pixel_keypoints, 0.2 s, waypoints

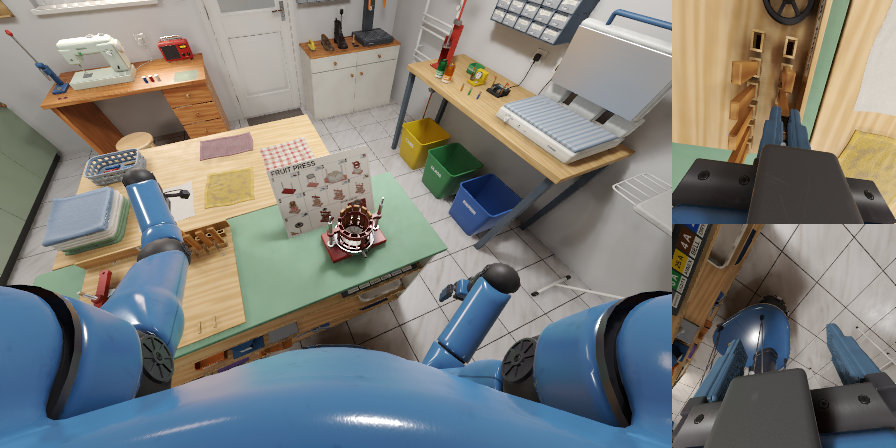R 402 258 734, 0 56 83, 94 29 -20, 94. L -613 6 835, -16 60 79, -37 -77 51, 9. Base. Camera 1704, 0 -56 -83

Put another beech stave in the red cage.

R640599499603606499639625501 L316460468332492469332497475 B500500500
